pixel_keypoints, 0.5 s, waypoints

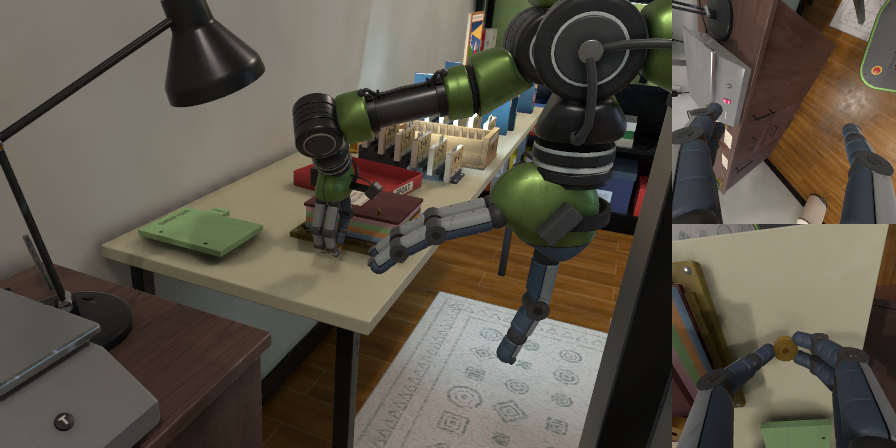R -3 34 1027, -3 92 39, -44 34 -83, 18, tips 0 -18 144, 12 18 146, -12 16 146. L 100 69 515, -61 70 36, 79 59 18, 126, tips 0 75 145, 12 -74 147, -12 -74 147. Base. Camera 1286, 3 -92 -39

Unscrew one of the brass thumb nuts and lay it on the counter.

R493464502494556495487564507t500507498i500490496m500493498 L712469500 B500500500
